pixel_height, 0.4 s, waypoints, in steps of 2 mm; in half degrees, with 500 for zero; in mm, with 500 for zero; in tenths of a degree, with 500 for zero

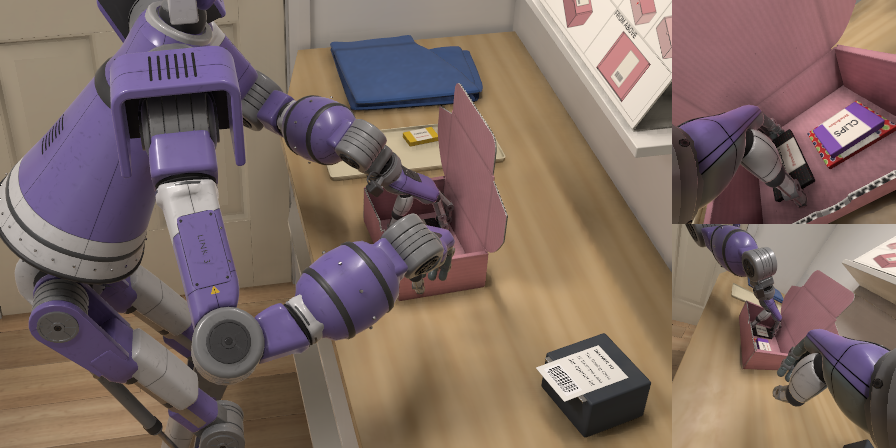R 139 1141 1328, 6 99 16, 34 -17 93, 15, tips 15 32 125, 21 62 125, 4 62 125, -13 63 122. L 151 1256 1598, 0 100 0, -97 0 -24, 92, tips 16 6 125, 21 -101 126, 4 -101 125, -13 -100 122. Base. Camera 2023, 0 61 79, 100 0 0

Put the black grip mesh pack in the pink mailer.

R422278441500499500499t500500500i500500499m500500500r500501500 L416229384499501500504t499506498i500496499m500492500r500495500 B500500500
